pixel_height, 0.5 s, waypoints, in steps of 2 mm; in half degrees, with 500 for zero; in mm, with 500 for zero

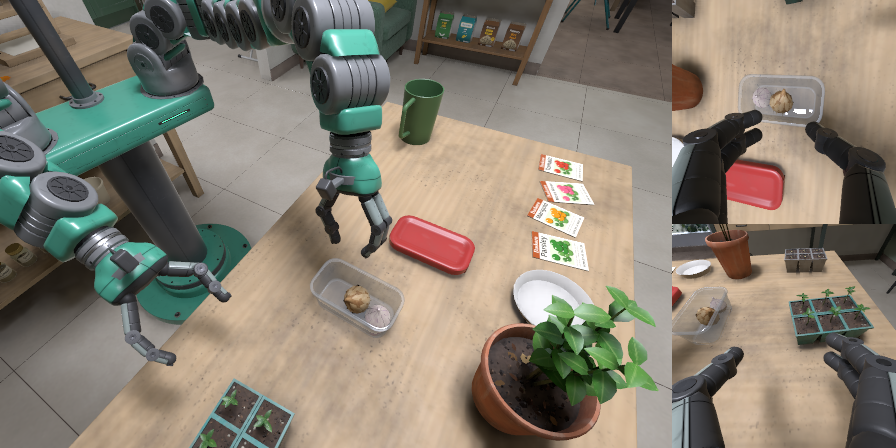R -213 447 196, 71 56 -42, -51 0 -86, 90, tips 0 -54 145, 12 54 147, -12 53 147. L 20 423 327, 2 93 -37, -84 22 50, 47, tips 0 33 146, 12 -32 146, -12 -32 147. Camera 1328, -1 76 65, 100 2 0

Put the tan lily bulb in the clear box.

R194322440500500500501t500499500i500501499m500500499 L336198469500500501499t500501499i500500500m500500500
